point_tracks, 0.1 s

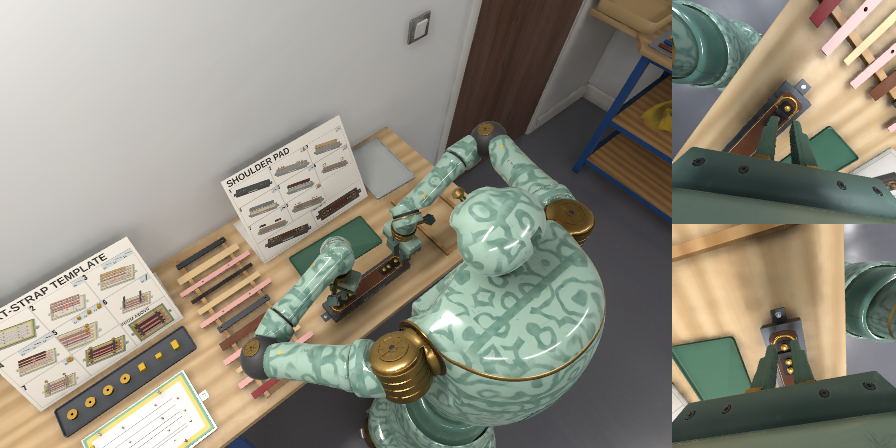R 188 91 1385, 3 55 83, 61 65 -45, 19. L 9 191 1284, 3 56 83, -92 -30 24, 18. Base. Camera 1277, -3 -55 -84
0: (401.8, 231.7, 1.285)
1: (393.6, 248.9, 1.394)
2: (402.5, 257.9, 1.376)
10: (337.2, 271.8, 1.185)
11: (332.0, 289.9, 1.289)
12: (344.8, 294.5, 1.280)
base: (0.000, 0.000, 0.000)

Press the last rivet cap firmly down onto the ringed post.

0: (401.1, 233.6, 1.291)
1: (392.9, 250.6, 1.399)
2: (401.8, 259.5, 1.382)
10: (337.2, 271.8, 1.185)
11: (332.1, 289.9, 1.289)
12: (344.9, 294.4, 1.280)
